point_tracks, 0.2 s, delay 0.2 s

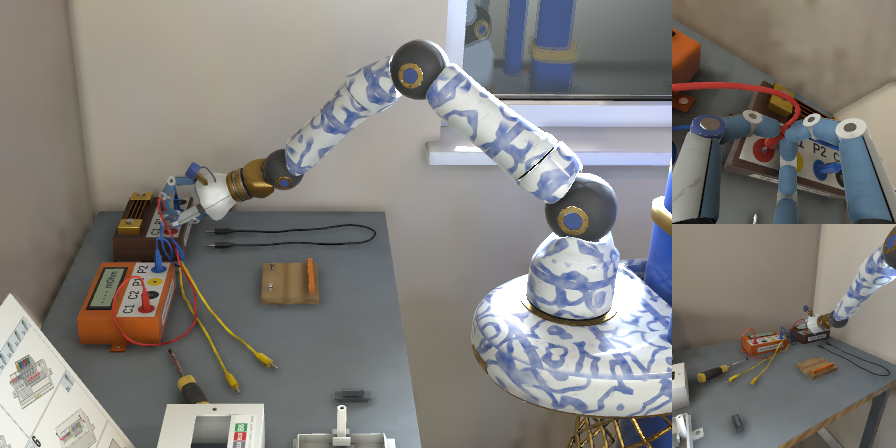R -324 -20 1733, -92 31 25, 5 -52 86, 5, tips 0 -13 132, 6 6 132, -5 9 132. Base. Camera 833, 1 -90 -44
0: (218.4, 191.9, 1.704)
1: (160.0, 215.9, 1.723)
2: (162.8, 209.2, 1.744)
3: (0.000, -0.013, 0.132)
4: (0.006, 0.006, 0.132)
5: (-0.005, 0.009, 0.132)
base: (0.000, 0.000, 0.000)

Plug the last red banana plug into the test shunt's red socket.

0: (215.4, 187.4, 1.705)
1: (163.3, 222.9, 1.727)
2: (168.3, 214.8, 1.759)
3: (0.000, 0.009, 0.115)
4: (-0.018, -0.010, 0.105)
5: (0.016, -0.009, 0.106)
